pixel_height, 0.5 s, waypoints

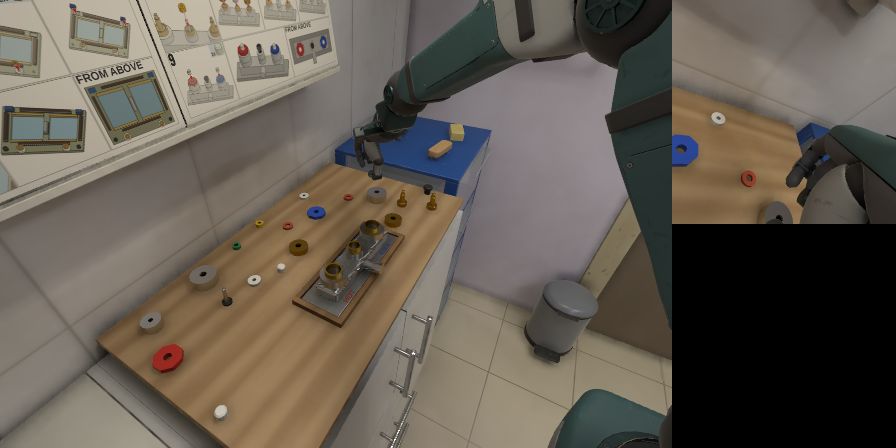R 63 384 691, 0 100 0, -34 0 94, 21, tips 16 22 106, 17 72 107, 6 43 75. Base. Camera 553, -1 61 80, 100 2 0

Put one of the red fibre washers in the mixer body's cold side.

R348190079500498500501t500499500i500500500m500500500 B500500500
